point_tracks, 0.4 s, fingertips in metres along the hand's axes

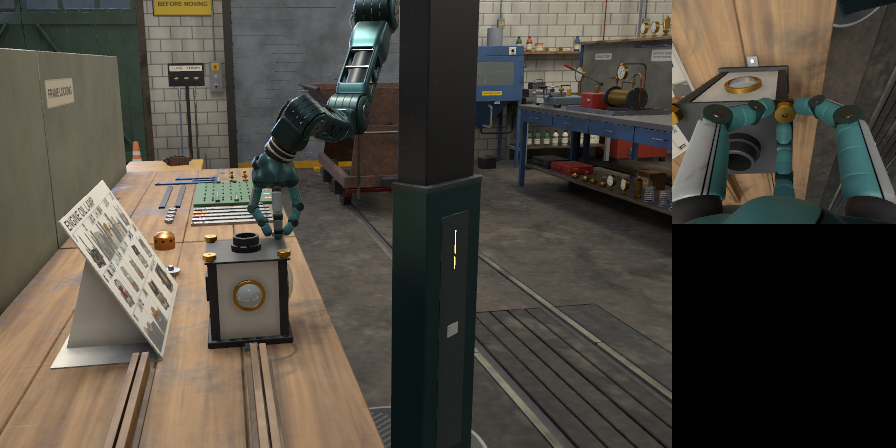R -120 13 1374, 2 97 23, 92 7 -37, 25, tips 0 -21 152, 18 11 151, -17 10 152. Base. Camera 517, -1 -97 -23
0: (273.9, 171.1, 1.346)
1: (266.8, 228.5, 1.382)
2: (286.3, 230.1, 1.366)
3 thumb: (0.000, -0.021, 0.152)
4 index: (0.018, 0.011, 0.151)
5 middle: (-0.017, 0.010, 0.152)
base: (0.000, 0.000, 0.000)

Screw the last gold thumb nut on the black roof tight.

0: (274.4, 170.9, 1.347)
1: (266.5, 230.6, 1.363)
2: (286.7, 227.2, 1.387)
3 thumb: (0.000, -0.022, 0.152)
4 index: (0.019, 0.011, 0.151)
5 middle: (-0.019, 0.011, 0.152)
